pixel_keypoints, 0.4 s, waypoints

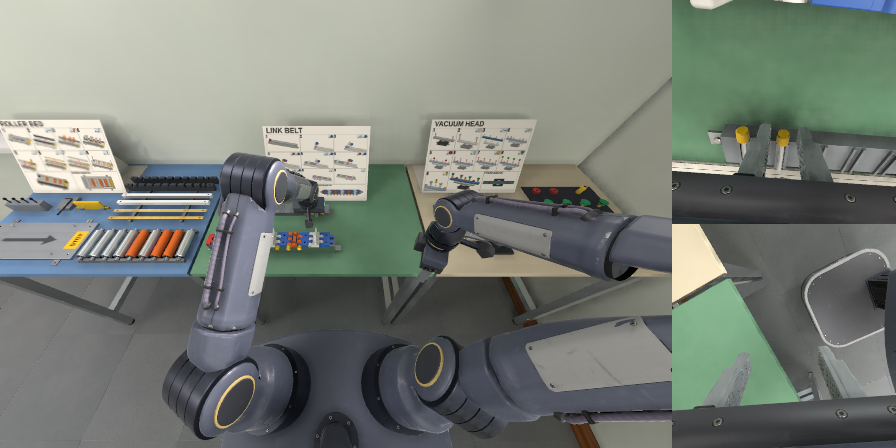R 232 110 603, 0 60 80, -37 74 -56, 67. L -97 -40 913, 0 30 96, -100 0 -1, 26. Base. Head 0 53. Camera 740, 0 -60 -80

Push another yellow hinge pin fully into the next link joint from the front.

L472469506469485505481485505 B500500500 E501499
